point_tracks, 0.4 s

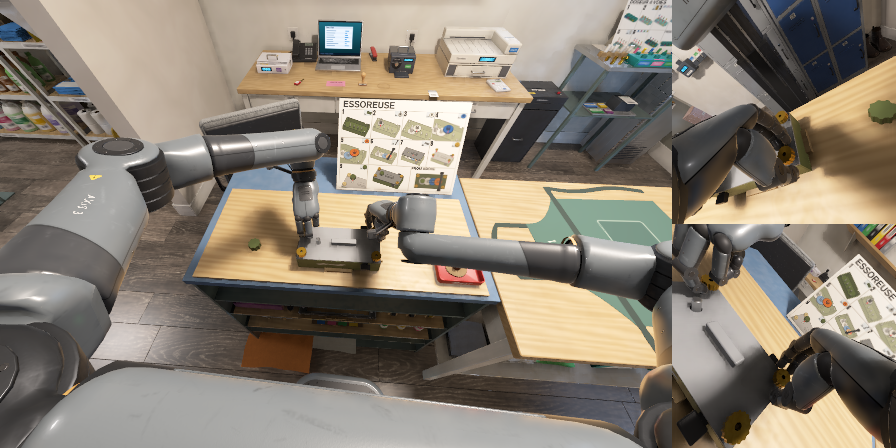R 113 20 685, 1 60 80, -29 -76 58, 33, tips 16 22 124, 26 72 125, 6 72 125, -13 41 62. L -90 6 696, -1 59 80, -16 -79 59, 35, tips 17 -20 124, 26 -72 125, 6 -72 125, -13 -40 63. Base. Head 6 53. Camera 642, 0 -60 -80
0: (380.7, 201.5, 0.590)
1: (378.6, 237.4, 0.670)
2: (371.3, 222.8, 0.701)
3: (0.016, 0.022, 0.124)
4: (0.026, 0.072, 0.125)
5: (0.006, 0.072, 0.125)
6: (-0.013, 0.041, 0.062)
10: (299.0, 196.6, 0.600)
11: (302.9, 217.5, 0.712)
12: (304.5, 232.7, 0.680)
13: (0.017, -0.020, 0.124)
14: (0.026, -0.072, 0.125)
15: (0.006, -0.072, 0.125)
16: (-0.013, -0.040, 0.063)
base: (0.000, 0.000, 0.000)
head: (0.105, 0.927)

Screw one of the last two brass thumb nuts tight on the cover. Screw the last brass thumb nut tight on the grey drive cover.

0: (381.2, 201.3, 0.589)
1: (383.4, 234.2, 0.675)
2: (366.8, 225.5, 0.694)
4: (0.026, 0.071, 0.125)
6: (-0.013, 0.040, 0.066)
10: (298.3, 196.8, 0.598)
11: (297.1, 220.3, 0.705)
12: (309.7, 230.4, 0.684)
13: (0.017, -0.022, 0.124)
16: (-0.013, -0.040, 0.067)
